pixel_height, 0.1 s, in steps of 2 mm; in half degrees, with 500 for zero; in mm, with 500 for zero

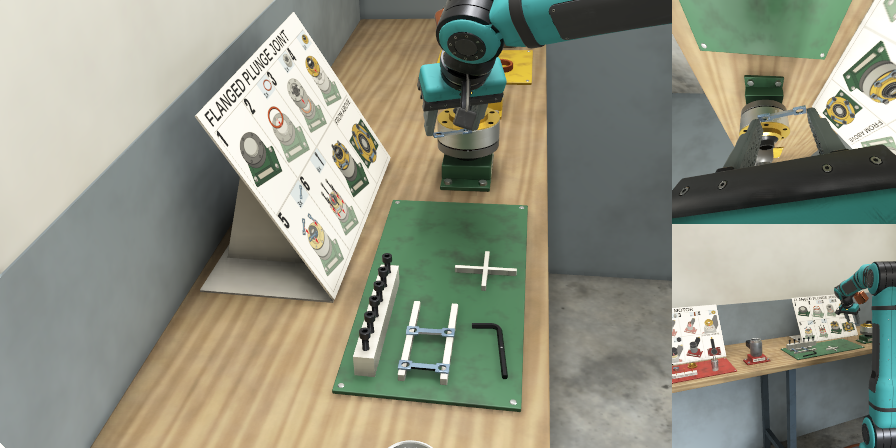R 135 488 1080, -7 85 53, -99 0 -13, 57. Camera 1427, -4 51 86, 100 8 0

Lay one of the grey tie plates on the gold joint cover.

R455092479501491500497
